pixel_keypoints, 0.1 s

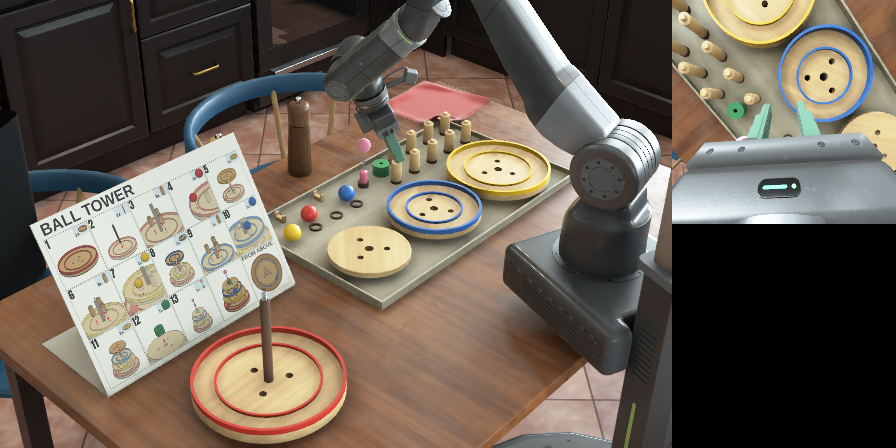R 121 -147 2111, 38 73 56, 23 51 -83, 36. Base. Camera 1152, -1 -84 -55

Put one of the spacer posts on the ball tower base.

R544311524564369522570388523 B500500500
